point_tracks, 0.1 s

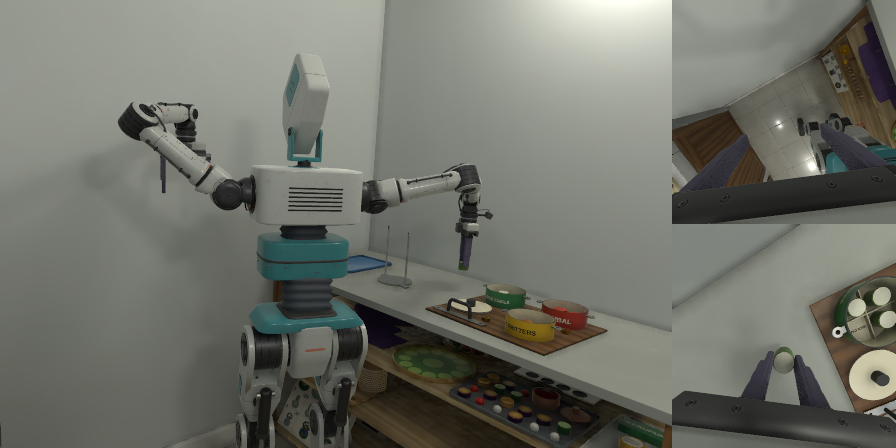R 510 155 1932, -6 99 15, 4 15 -99, 36. L -518 -116 1666, -6 99 15, 93 0 36, 128. Base. Camera 527, 6 -99 -15
0: (466.2, 232.2, 1.914)
1: (461.0, 260.3, 1.960)
2: (465.2, 263.5, 1.905)
10: (184.8, 154.0, 1.648)
11: (206.5, 189.7, 1.692)
12: (161.4, 188.6, 1.639)
base: (0.000, 0.000, 0.000)

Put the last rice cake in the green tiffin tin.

0: (465.9, 232.0, 1.914)
1: (460.9, 260.0, 1.960)
2: (465.0, 263.2, 1.905)
10: (184.4, 154.1, 1.648)
11: (206.2, 189.8, 1.692)
12: (161.2, 188.7, 1.639)
base: (-0.033, 0.002, -0.092)
